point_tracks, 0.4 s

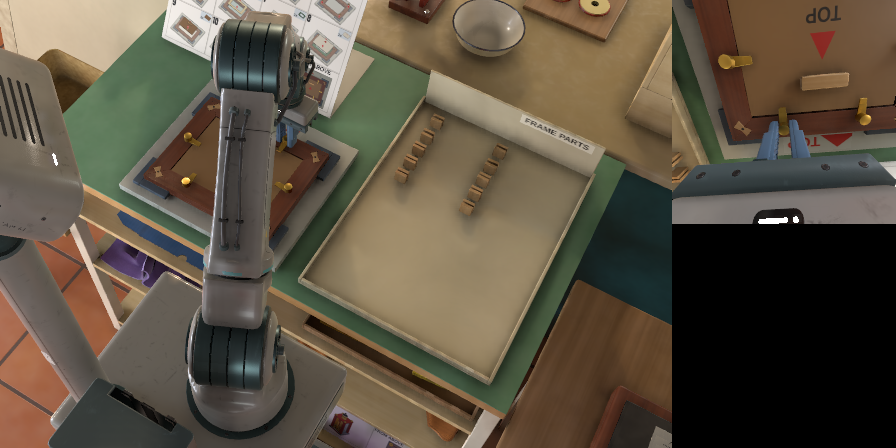R -95 -166 1573, -4 52 85, -86 -45 23, 14. Base. Camera 1319, 4 -52 -85
0: (284.9, 95.4, 1.471)
1: (293.0, 140.2, 1.569)
2: (278.0, 132.7, 1.577)
base: (0.000, 0.000, 0.000)

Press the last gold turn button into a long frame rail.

0: (284.9, 97.6, 1.476)
1: (289.9, 140.6, 1.576)
2: (281.1, 136.2, 1.581)
